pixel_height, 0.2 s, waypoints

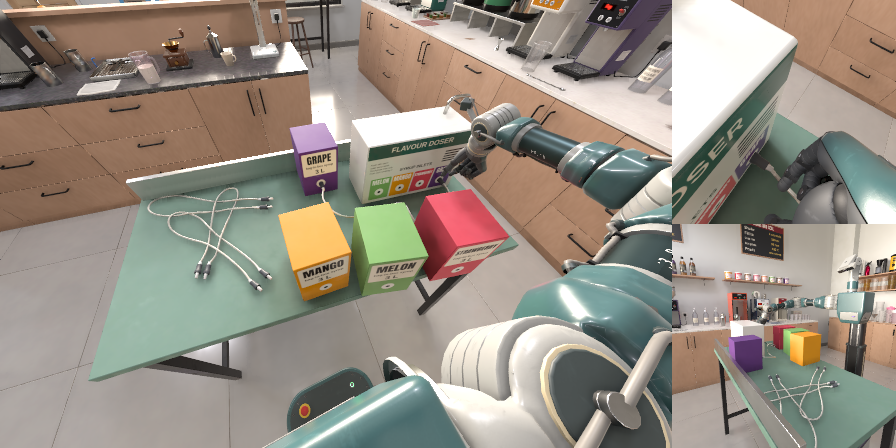R 361 474 567, -42 90 14, 86 34 39, 13, tips 15 27 124, 15 66 125, 7 43 74, -10 40 66, -22 39 59. Base. Camera 612, 0 80 61, 100 0 0

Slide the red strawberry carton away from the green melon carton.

R443163185494495477501t500500500i500501500m500500500r500500500l500500500 B500500500
